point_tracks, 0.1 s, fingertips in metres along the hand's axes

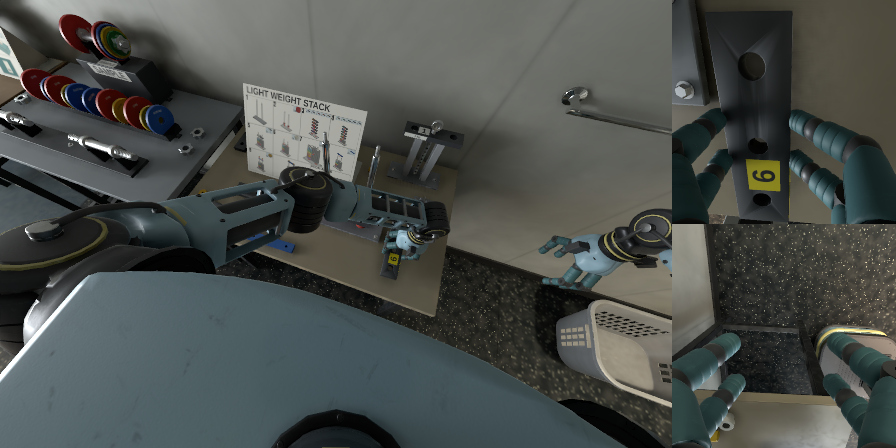R 546 107 560, 0 44 90, -27 86 -43, 64, tips 19 -40 131, 19 40 131, -19 40 131, -19 -41 131. L 207 85 710, -6 42 90, 95 31 -8, 43, tips 19 9 130, 19 -50 131, -19 -49 132, -19 10 131. Base. Camera 713, 0 -44 -90
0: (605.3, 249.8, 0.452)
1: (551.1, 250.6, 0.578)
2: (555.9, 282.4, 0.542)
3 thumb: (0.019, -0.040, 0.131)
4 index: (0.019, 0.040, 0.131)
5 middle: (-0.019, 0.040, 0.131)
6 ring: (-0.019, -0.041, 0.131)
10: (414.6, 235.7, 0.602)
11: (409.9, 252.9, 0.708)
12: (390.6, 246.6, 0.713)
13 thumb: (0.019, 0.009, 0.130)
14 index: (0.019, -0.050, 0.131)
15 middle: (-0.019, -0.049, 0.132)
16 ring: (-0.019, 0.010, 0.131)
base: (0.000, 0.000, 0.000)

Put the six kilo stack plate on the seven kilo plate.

0: (605.6, 250.2, 0.452)
1: (551.2, 250.8, 0.577)
2: (556.0, 282.7, 0.541)
4 index: (0.019, 0.041, 0.131)
5 middle: (-0.019, 0.041, 0.131)
6 ring: (-0.019, -0.040, 0.131)
10: (416.8, 231.5, 0.567)
11: (408.9, 250.3, 0.672)
12: (393.9, 243.1, 0.679)
13 thumb: (0.019, -0.019, 0.111)
14 index: (0.019, 0.004, 0.118)
15 middle: (-0.019, 0.005, 0.118)
16 ring: (-0.019, -0.030, 0.097)
